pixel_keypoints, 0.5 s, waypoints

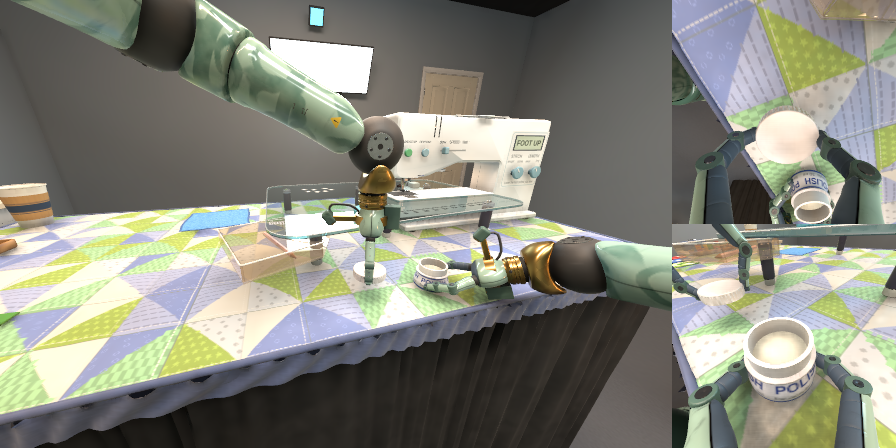R 155 86 362, -82 21 52, 46 -30 84, 40, tips 0 -28 96, 0 23 96. L 48 68 330, 0 94 33, 15 -33 93, 40, tips 0 28 96, 0 -23 96. Camera 214, 0 -94 -33

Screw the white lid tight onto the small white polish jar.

R688568503593590521596570486t500542473i500453456 L584411510564526485584545537t500458474i500546457
